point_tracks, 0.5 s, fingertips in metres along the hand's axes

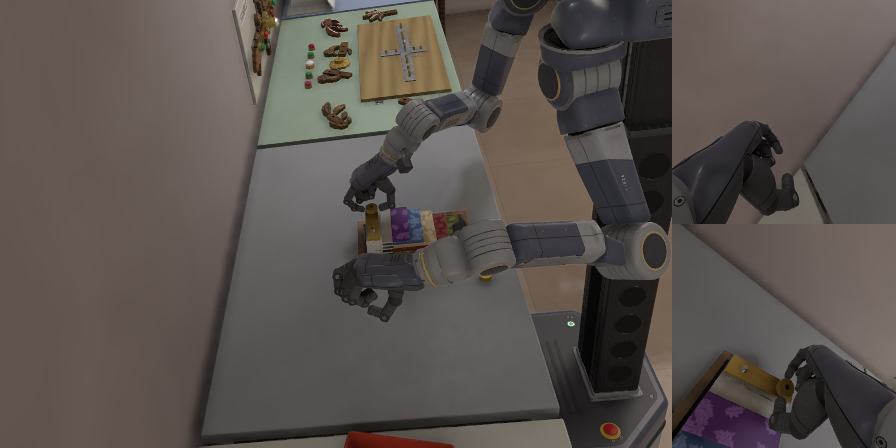R 79 -27 1492, 14 79 60, -99 6 16, 17, tips 17 25 107, 17 69 108, 7 45 63, -10 42 57, -22 42 51. L 31 134 1073, -42 78 47, 88 48 -1, 18, tips 17 -24 107, 17 -70 108, 6 -44 74, -10 -40 66, -21 -39 60. Base. Camera 944, -14 -79 -60
0: (364.8, 164.5, 1.420)
1: (379.7, 210.0, 1.489)
2: (362.9, 211.1, 1.495)
3 thumb: (0.017, 0.025, 0.107)
4 index: (0.017, 0.069, 0.108)
5 middle: (0.007, 0.045, 0.063)
6 ring: (-0.010, 0.042, 0.057)
7 little: (-0.022, 0.042, 0.051)
10: (389.3, 250.1, 1.017)
11: (365.4, 313.7, 1.073)
12: (344.1, 302.1, 1.074)
13 thumb: (0.017, -0.024, 0.107)
14 index: (0.017, -0.070, 0.108)
15 middle: (0.006, -0.044, 0.074)
16 ring: (-0.010, -0.040, 0.066)
17 little: (-0.021, -0.039, 0.060)
base: (0.000, 0.000, 0.000)

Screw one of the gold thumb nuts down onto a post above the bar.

0: (364.7, 164.4, 1.419)
1: (375.1, 206.0, 1.502)
2: (366.4, 215.1, 1.480)
3 thumb: (0.017, 0.024, 0.107)
5 middle: (0.007, 0.044, 0.073)
6 ring: (-0.010, 0.040, 0.063)
7 little: (-0.021, 0.040, 0.058)
10: (389.2, 250.3, 1.017)
11: (365.5, 314.0, 1.073)
12: (343.9, 302.3, 1.073)
14 index: (0.017, -0.069, 0.107)
17 little: (-0.021, -0.039, 0.059)
